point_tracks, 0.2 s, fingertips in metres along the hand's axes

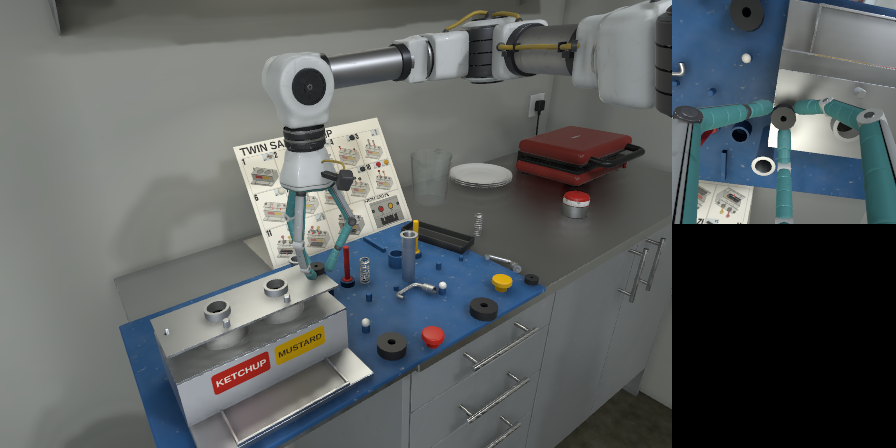R -33 71 715, 6 90 43, -97 14 -17, 26, tips 0 -20 199, 16 10 200, -17 10 199. Base. Camera 525, -6 -90 -43
0: (309.3, 198.6, 0.663)
1: (328.9, 263.6, 0.719)
2: (301.4, 268.1, 0.711)
3 thumb: (0.000, -0.020, 0.199)
4 index: (0.016, 0.010, 0.200)
5 middle: (-0.017, 0.010, 0.199)
base: (0.000, 0.000, 0.000)

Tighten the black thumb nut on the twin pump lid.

0: (309.3, 198.6, 0.663)
1: (323.7, 264.5, 0.718)
2: (306.9, 267.2, 0.713)
3 thumb: (0.000, -0.013, 0.198)
4 index: (0.010, 0.006, 0.197)
5 middle: (-0.011, 0.006, 0.198)
